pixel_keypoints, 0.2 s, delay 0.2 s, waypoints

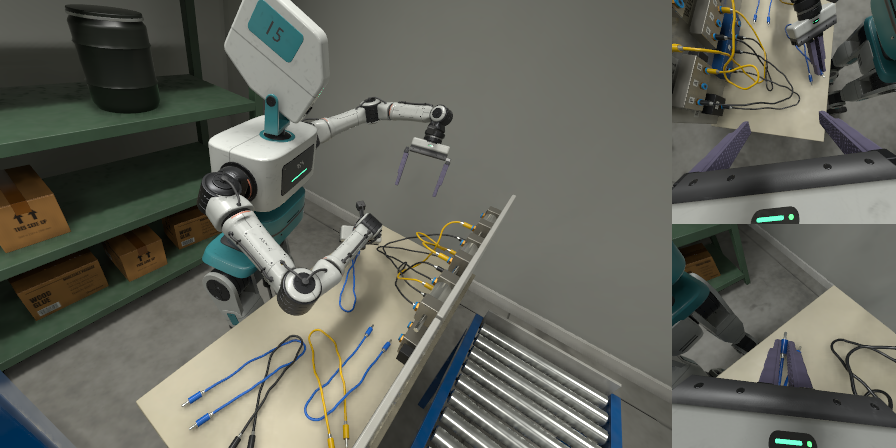R 58 72 1123, -14 25 96, 99 8 12, 12. L 291 -132 1117, -28 93 22, -92 -33 23, 128. Base. Camera 764, 14 -80 -59

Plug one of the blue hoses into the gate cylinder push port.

R523513490513522492518523491 L590396500558434501600455499 B500500500
